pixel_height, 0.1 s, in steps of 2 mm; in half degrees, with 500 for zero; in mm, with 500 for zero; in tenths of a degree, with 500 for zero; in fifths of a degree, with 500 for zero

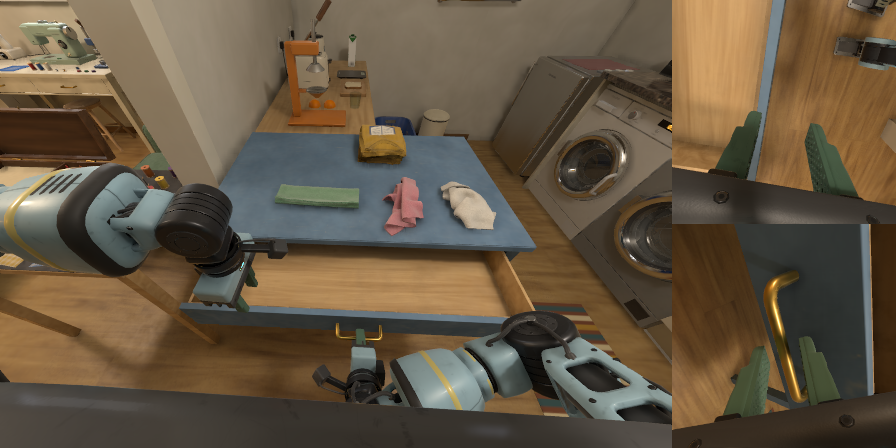R 59 616 166, 5 61 79, 3 -79 61, 28. L -171 418 195, 0 100 0, -9 0 -100, 40. Base. Head 3 48. Camera 1335, 0 74 67, 100 0 0

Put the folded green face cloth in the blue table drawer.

R359343364500500500500 L246293458 B500500500
